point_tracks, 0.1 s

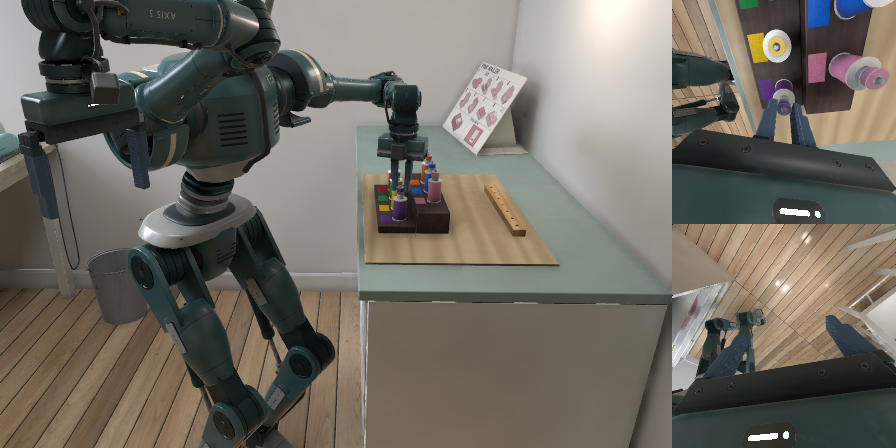R -283 -38 661, 0 92 40, -59 33 -74, 110. L 157 -92 1340, 0 92 40, 93 15 -34, 19. Base. Camera 568, 0 -92 -40
0: (78.3, 88.8, 0.613)
1: (143.3, 176.4, 0.709)
2: (44.1, 207.6, 0.613)
10: (402.3, 136.1, 1.291)
11: (407.9, 185.8, 1.333)
12: (392.0, 183.8, 1.346)
base: (0.000, 0.000, 0.000)

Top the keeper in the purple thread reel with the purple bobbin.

0: (78.2, 88.9, 0.613)
1: (143.3, 176.5, 0.709)
2: (44.1, 207.7, 0.613)
10: (402.1, 139.4, 1.294)
11: (406.5, 188.7, 1.337)
12: (393.1, 186.9, 1.348)
